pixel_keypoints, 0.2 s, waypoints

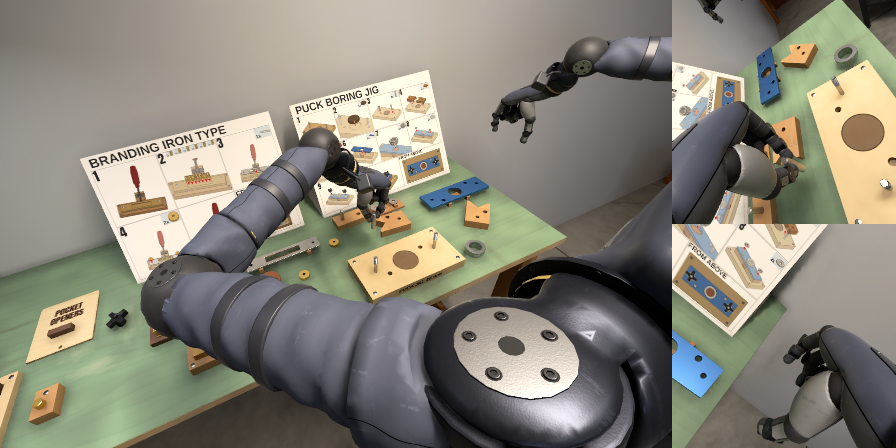R 451 -239 841, 9 74 66, -51 -54 67, 47, tips 15 5 124, 15 89 126, 6 44 74, -10 40 66, -22 39 60. L 82 -20 712, 8 74 67, -83 43 -37, 0, tips 15 -38 124, 16 -57 125, 6 -44 65, -10 -41 57, -22 -41 52. Base. Camera 1454, -9 -74 -67

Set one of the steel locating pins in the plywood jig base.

R684291499681368502661355496t499500500i500500500m500500500r500500499l501500500 L553463414547537421556527426t501487496i502514495m500499498r500498499l500500499 B501500500
